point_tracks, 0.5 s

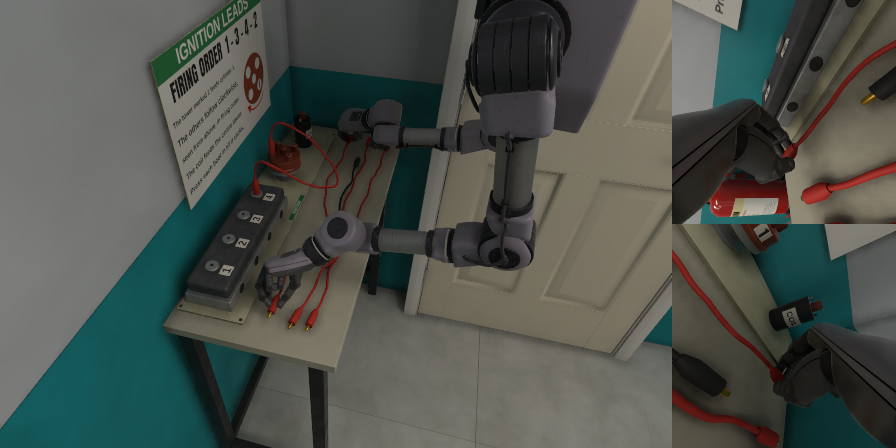R 44 -276 1484, 1 26 97, -94 -33 10, 9, tips 13 34 124, 21 59 126, 5 57 125, -12 43 56, -28 40 50. L -133 166 1002, -26 94 23, 96 28 -6, 9, tips 13 -34 124, 21 -59 126, 5 -57 125, -12 -42 56, -28 -40 51. Base. Camera 1647, 1 -74 -68
0: (349.3, 119.4, 1.368)
1: (352.9, 138.6, 1.483)
2: (344.5, 135.8, 1.486)
3: (0.013, 0.034, 0.124)
4: (0.021, 0.059, 0.126)
5: (0.005, 0.057, 0.125)
6: (-0.012, 0.043, 0.056)
7: (-0.028, 0.040, 0.050)
10: (286.9, 248.1, 0.975)
11: (280.3, 301.2, 1.002)
12: (267.5, 297.3, 1.003)
13: (0.013, -0.034, 0.124)
14: (0.021, -0.059, 0.126)
15: (0.005, -0.057, 0.125)
16: (-0.012, -0.042, 0.056)
17: (-0.028, -0.040, 0.051)
base: (0.000, 0.000, 0.000)

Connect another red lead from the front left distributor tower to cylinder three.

0: (335.6, 87.2, 1.292)
1: (332.9, 124.1, 1.376)
2: (327.0, 121.7, 1.381)
3: (0.019, 0.063, 0.112)
4: (0.020, 0.042, 0.118)
5: (0.005, 0.043, 0.118)
7: (-0.027, 0.039, 0.051)
10: (258.9, 210.5, 0.921)
11: (262.1, 251.6, 1.004)
12: (252.9, 250.2, 1.003)
13: (0.017, -0.055, 0.116)
14: (0.021, -0.046, 0.121)
15: (0.005, -0.048, 0.120)
17: (-0.027, -0.040, 0.051)
